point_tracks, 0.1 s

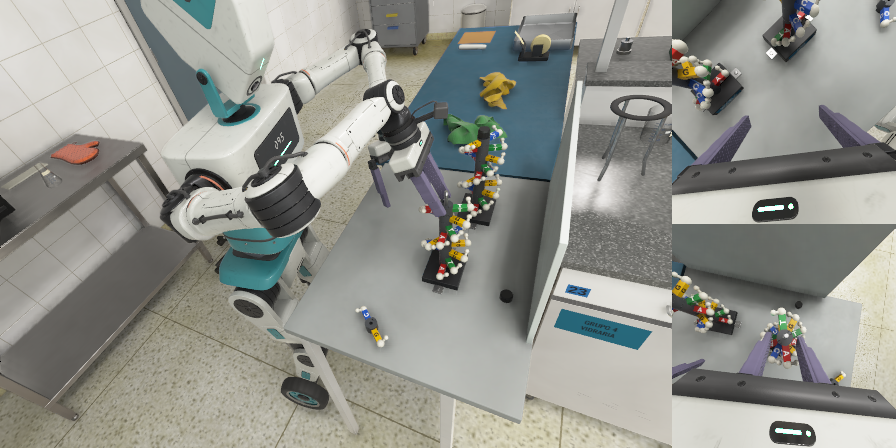R 230 -48 783, 55 70 46, -38 70 -61, 46. L 201 -91 1021, 33 85 41, -87 45 -22, 128. Base. Camera 780, -20 -71 -68
0: (415.9, 158.1, 0.728)
1: (443.3, 191.3, 0.803)
2: (437.2, 211.2, 0.764)
10: (394.5, 151.8, 0.972)
11: (383.9, 202.2, 1.005)
12: (426.7, 180.1, 1.038)
base: (0.000, 0.000, 0.000)

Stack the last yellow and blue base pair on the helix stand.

0: (401.4, 147.4, 0.716)
1: (432.3, 176.4, 0.804)
2: (422.1, 208.2, 0.739)
10: (394.5, 151.9, 0.972)
11: (383.9, 202.3, 1.005)
12: (426.6, 180.1, 1.038)
